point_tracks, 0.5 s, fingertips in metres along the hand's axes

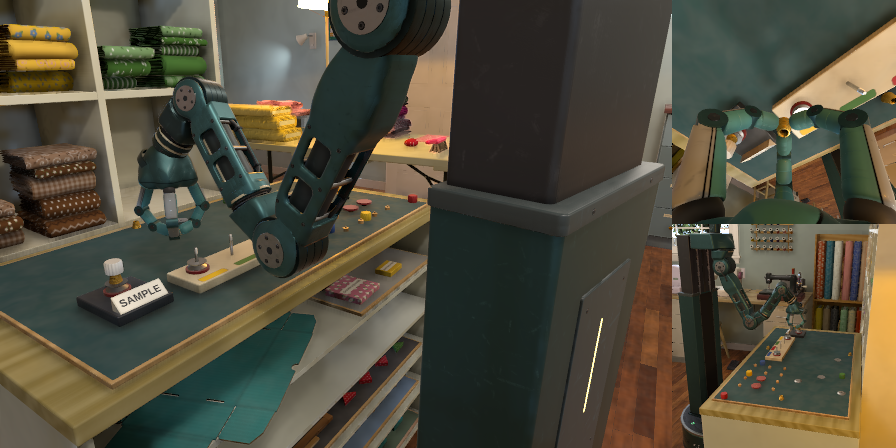R -280 21 812, 0 95 32, 98 7 -20, 15, tips 0 -16 136, 14 8 137, -14 8 136. Base. Camera 1145, -1 -95 -32
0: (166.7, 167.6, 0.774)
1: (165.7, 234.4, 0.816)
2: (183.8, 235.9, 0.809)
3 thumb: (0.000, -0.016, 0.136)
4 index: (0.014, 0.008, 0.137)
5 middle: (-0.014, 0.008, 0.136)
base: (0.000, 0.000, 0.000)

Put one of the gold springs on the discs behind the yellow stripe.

0: (186.4, 177.4, 0.771)
1: (189.0, 244.5, 0.811)
2: (199.5, 245.4, 0.806)
3 thumb: (0.000, -0.005, 0.128)
4 index: (-0.002, -0.001, 0.124)
5 middle: (0.001, -0.001, 0.124)
